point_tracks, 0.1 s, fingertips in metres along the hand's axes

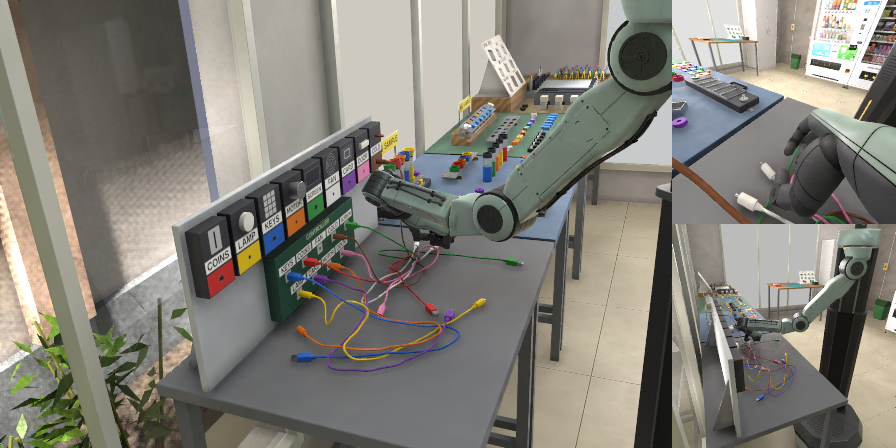R 261 43 1648, 15 62 77, 98 0 -19, 13, tips 22 34 129, 23 79 130, 8 53 90, -13 48 79. Base. Camera 1550, -8 -93 -36
0: (433.6, 210.4, 1.556)
1: (428.4, 239.5, 1.651)
2: (441.1, 239.6, 1.645)
3 thumb: (0.022, 0.034, 0.129)
4 index: (0.023, 0.079, 0.130)
5 middle: (0.008, 0.053, 0.090)
6 ring: (-0.013, 0.048, 0.079)
base: (0.000, 0.000, 0.000)

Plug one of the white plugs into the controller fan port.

0: (434.2, 210.7, 1.569)
1: (427.1, 239.0, 1.666)
2: (439.9, 239.6, 1.660)
5 middle: (0.008, 0.053, 0.089)
6 ring: (-0.014, 0.048, 0.080)
